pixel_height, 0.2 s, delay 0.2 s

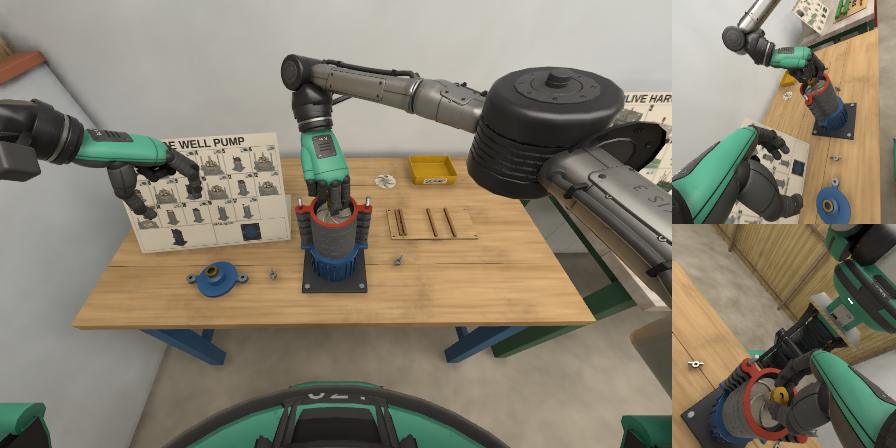R -5 366 352, -2 100 0, 32 0 -95, 18, tips 18 30 124, 24 63 125, 6 64 125, -10 43 56, -22 41 51. L -271 302 291, 0 100 -1, -70 -1 -71, 56, tips 15 -11 124, 24 -82 125, 6 -82 126, -10 -40 66, -21 -39 59. Base. Head 0 49. Camera 621, 0 78 62, 100 0 0

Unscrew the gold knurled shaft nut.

R332200256501500499499t500499500i500501500m500501500r500499501l500500500 L170199319500500500501t500500500i500500500m500500500r500500500l499500499 B500500500
